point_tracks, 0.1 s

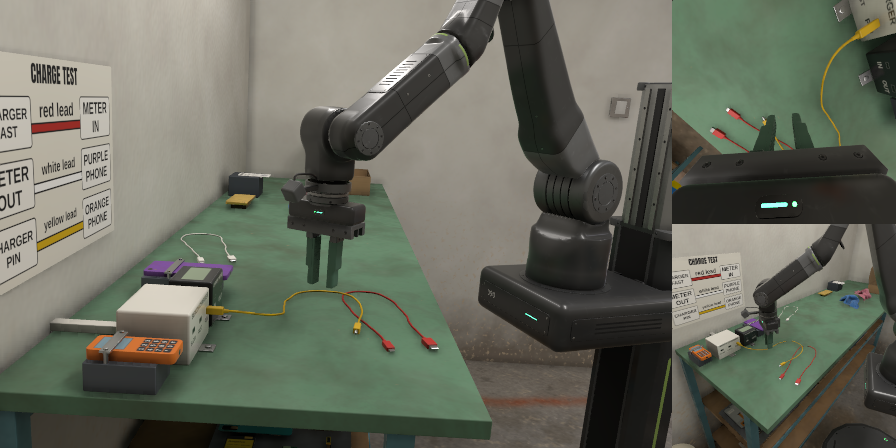R -21 83 920, -6 98 21, -88 -15 46, 23. Base. Camera 368, 6 -98 -21
0: (326.4, 200.4, 0.895)
1: (333.8, 279.1, 0.910)
2: (309.9, 273.8, 0.929)
base: (0.000, 0.000, 0.000)

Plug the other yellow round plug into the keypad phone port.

0: (349.4, 200.1, 0.903)
1: (357.6, 277.2, 0.923)
2: (331.0, 273.6, 0.933)
